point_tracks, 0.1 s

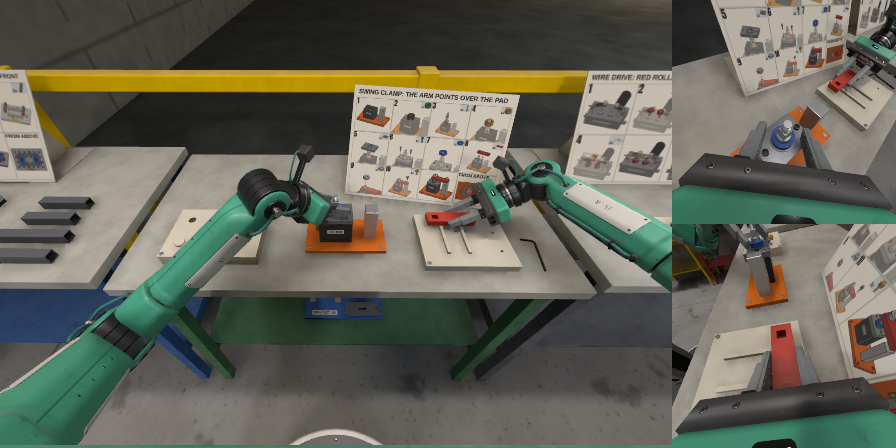R 297 -18 724, -83 38 41, 1 -73 69, 34. L -1 -43 654, 59 3 81, 67 54 -51, 50. Base. Head 0 46. Camera 1373, 0 -69 -72
0: (500.2, 196.3, 0.674)
1: (453.3, 223.6, 0.705)
2: (447.6, 208.8, 0.742)
10: (298.6, 199.4, 0.557)
11: (344.9, 212.4, 0.636)
12: (324.7, 197.1, 0.672)
base: (0.000, 0.000, 0.000)
head: (0.000, 0.802)

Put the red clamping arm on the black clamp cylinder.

0: (501.0, 194.1, 0.670)
1: (453.2, 220.3, 0.704)
2: (448.4, 208.2, 0.734)
10: (296.2, 199.2, 0.552)
11: (343.2, 212.4, 0.630)
12: (322.9, 197.0, 0.667)
